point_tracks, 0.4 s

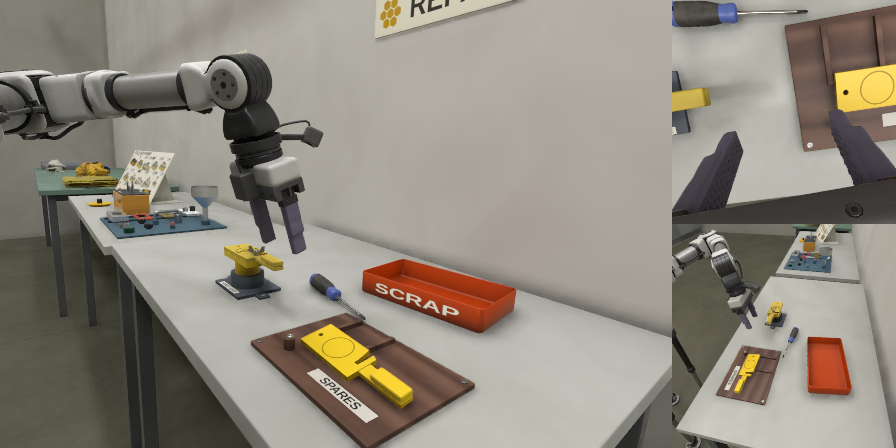R -80 22 579, 19 91 36, 66 16 -74, 70. Base. Camera 285, 4 -98 -19
0: (259.8, 159.5, 0.536)
1: (265.0, 232.6, 0.612)
2: (298.7, 243.7, 0.546)
base: (0.000, 0.000, 0.000)

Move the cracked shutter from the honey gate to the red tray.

0: (236.0, 161.7, 0.610)
1: (255.9, 220.0, 0.700)
2: (282.3, 228.8, 0.632)
